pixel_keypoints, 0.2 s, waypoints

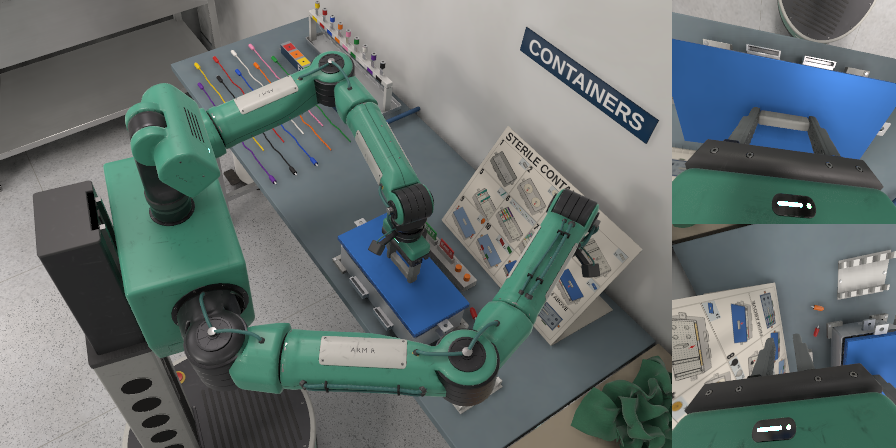R 433 111 1318, 0 63 78, -85 41 -33, 27. L 148 92 1419, -1 63 78, -52 -66 53, 70. Base. Camera 1274, 0 -63 -77

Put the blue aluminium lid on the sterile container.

R721524500713569500697585500 L568520515554550512574586516 B500499500
